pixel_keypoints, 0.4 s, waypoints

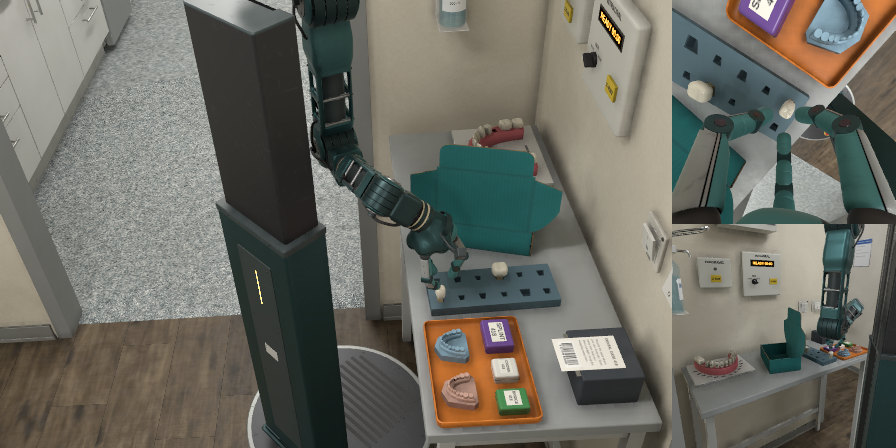R 213 104 1490, 24 74 63, -97 22 12, 30, tips 0 -23 153, 20 12 153, -20 12 153. Base. Camera 1135, -7 -77 -63

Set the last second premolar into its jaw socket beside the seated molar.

R593533519614591518590599518i500500500m499500500 B500500500
